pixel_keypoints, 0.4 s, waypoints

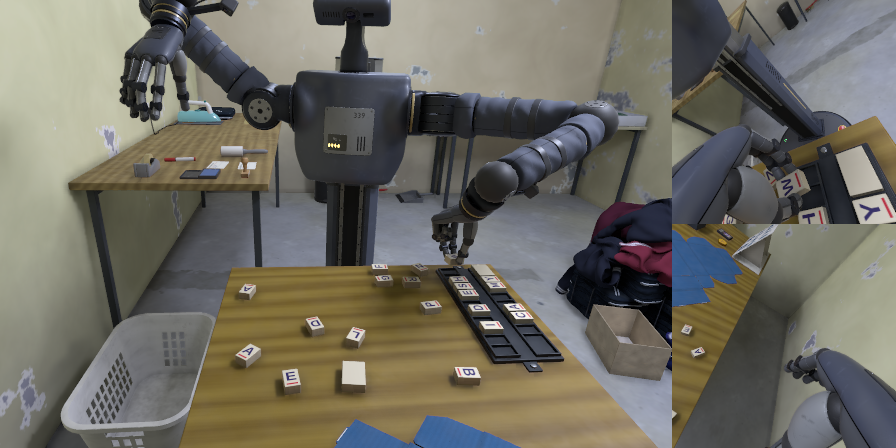R -287 -199 728, -3 93 38, -14 37 -92, 96, tips 15 -12 123, 21 106 124, 4 106 125, -13 107 122, -28 104 102. L 258 66 923, -4 93 37, 33 36 -87, 20, tips 16 -28 124, 24 -62 126, 6 -63 125, -10 -42 57, -22 -42 52. Base. Camera 465, 3 -93 -38

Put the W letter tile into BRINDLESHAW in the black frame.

R325213500 L621470523616550529612543516t501491498i499505499m500503499r500500500l500500500 B500500500
